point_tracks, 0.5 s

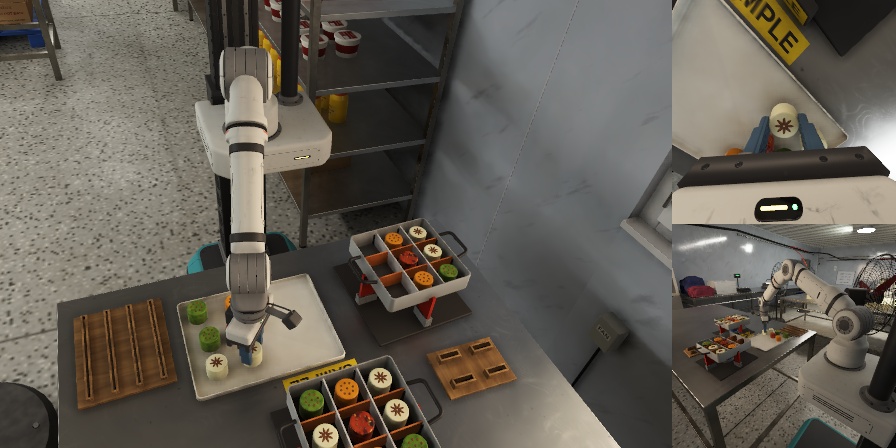R -167 249 1024, -8 74 66, -31 61 -73, 39. Base. Camera 933, 8 -74 -67
0: (249.3, 309.9, 0.945)
1: (257.4, 336.3, 1.046)
2: (244.7, 359.9, 1.003)
base: (0.000, 0.000, 0.000)

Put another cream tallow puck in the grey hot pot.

0: (277.9, 263.6, 0.894)
1: (282.6, 297.9, 0.992)
2: (272.2, 317.0, 0.956)
